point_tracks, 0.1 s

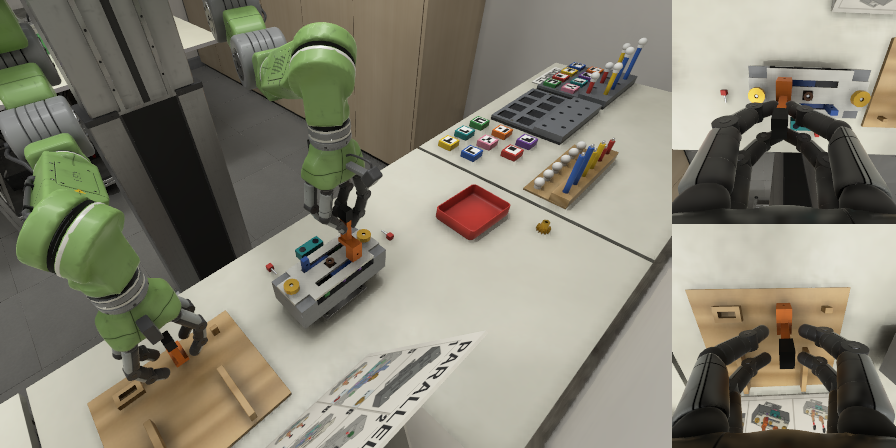R -239 187 556, 8 69 71, 74 -52 43, 32, tips 18 -24 147, 18 24 147, -18 24 146, -18 -24 147. L 4 -8 631, 8 74 67, -74 49 -45, 4, tips 18 7 146, 18 -13 146, -18 -5 145, -18 5 145. Base. Camera 582, -6 -72 -69
0: (134.6, 306.2, 0.470)
1: (155.4, 362.2, 0.545)
2: (187.9, 338.6, 0.567)
3: (0.018, -0.024, 0.147)
4: (0.018, 0.024, 0.147)
5: (-0.018, 0.024, 0.146)
6: (-0.018, -0.024, 0.147)
10: (331.3, 156.8, 0.550)
11: (332.1, 221.8, 0.625)
12: (342.9, 214.7, 0.636)
13: (0.018, 0.007, 0.146)
14: (0.018, -0.013, 0.146)
15: (-0.018, -0.005, 0.145)
16: (-0.018, 0.005, 0.145)
base: (0.000, 0.000, 0.000)

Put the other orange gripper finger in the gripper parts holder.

0: (134.6, 306.1, 0.470)
1: (155.3, 362.1, 0.545)
2: (187.9, 338.4, 0.567)
10: (331.2, 155.9, 0.549)
11: (333.0, 220.5, 0.625)
12: (341.9, 214.7, 0.634)
13: (0.018, -0.015, 0.134)
14: (0.018, 0.020, 0.128)
15: (-0.018, 0.022, 0.128)
16: (-0.018, -0.022, 0.127)
